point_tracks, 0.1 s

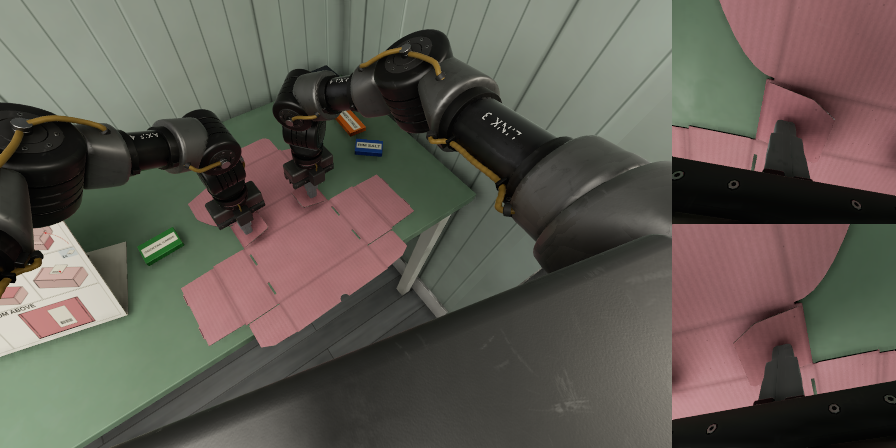R -63 -83 827, 0 53 85, 81 -50 31, 0. L -215 10 769, 0 53 85, 81 -50 31, 0. Base. Head -20 58. Camera 686, 0 -53 -85
0: (307.1, 158.4, 0.725)
1: (307.4, 192.8, 0.824)
2: (313.9, 189.2, 0.830)
10: (231.9, 197.1, 0.667)
11: (249.4, 225.0, 0.772)
12: (242.0, 229.2, 0.765)
base: (0.000, 0.000, 0.000)
head: (-0.354, 1.011)

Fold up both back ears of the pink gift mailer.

0: (320.8, 141.0, 0.703)
1: (319.4, 178.4, 0.802)
2: (325.9, 174.8, 0.808)
10: (211.4, 196.5, 0.623)
11: (232.9, 226.0, 0.728)
12: (224.8, 230.5, 0.722)
head: (-0.352, 1.011)
